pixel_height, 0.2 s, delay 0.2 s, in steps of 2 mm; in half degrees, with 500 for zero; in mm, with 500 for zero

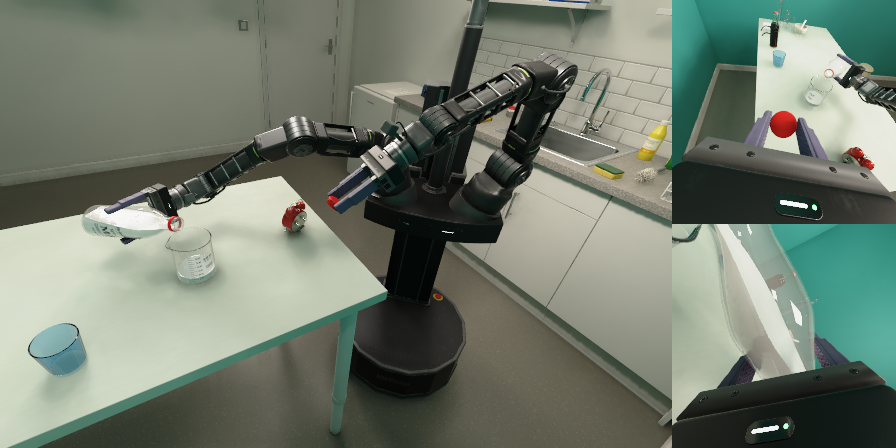R -538 543 735, -62 8 -78, -17 -99 4, 82. L 27 383 647, -76 60 -23, -27 2 96, 42. Camera 1516, 3 57 82, 100 -6 0

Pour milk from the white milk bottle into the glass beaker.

R116221492501500506495 L337200567500500500496
